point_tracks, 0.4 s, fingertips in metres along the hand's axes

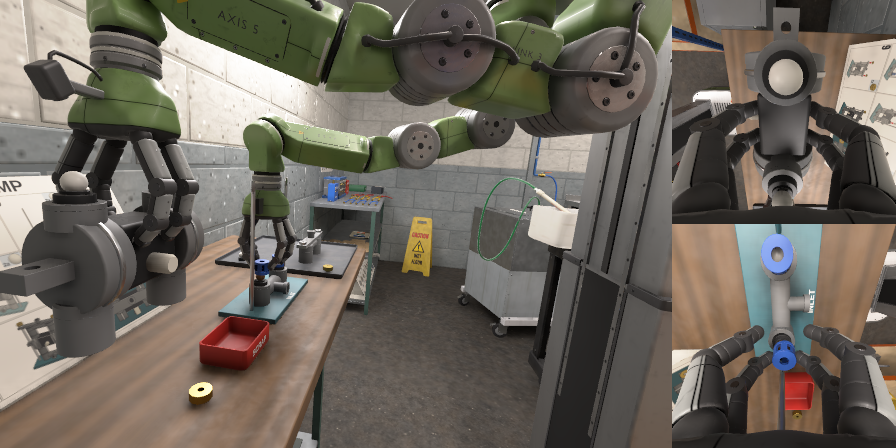R -150 74 722, -6 98 18, 98 9 -17, 43, tips 19 -29 146, 18 30 146, -18 19 150, -18 -19 150. L -213 4 347, -7 99 12, -98 -9 17, 47, tips 19 31 146, 18 -32 146, -18 -32 146, -18 31 146. Base. Camera 318, 6 -98 -18
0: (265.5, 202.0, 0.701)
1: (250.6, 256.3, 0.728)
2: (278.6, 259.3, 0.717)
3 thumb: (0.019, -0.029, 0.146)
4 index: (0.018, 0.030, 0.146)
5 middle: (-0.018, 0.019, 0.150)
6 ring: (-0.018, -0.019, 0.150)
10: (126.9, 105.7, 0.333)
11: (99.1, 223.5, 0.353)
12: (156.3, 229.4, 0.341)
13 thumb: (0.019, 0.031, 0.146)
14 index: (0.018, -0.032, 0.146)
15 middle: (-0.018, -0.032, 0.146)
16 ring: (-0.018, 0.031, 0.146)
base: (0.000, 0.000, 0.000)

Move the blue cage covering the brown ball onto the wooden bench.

0: (300.5, 200.0, 0.701)
1: (284.3, 254.4, 0.727)
2: (312.9, 257.4, 0.717)
5 middle: (-0.018, 0.005, 0.146)
6 ring: (-0.018, -0.005, 0.146)
10: (128.6, 101.6, 0.333)
11: (106.5, 220.2, 0.351)
12: (151.0, 224.8, 0.342)
13 thumb: (0.019, -0.004, 0.130)
14 index: (0.018, 0.018, 0.120)
15 middle: (-0.018, 0.018, 0.119)
16 ring: (-0.018, -0.019, 0.119)
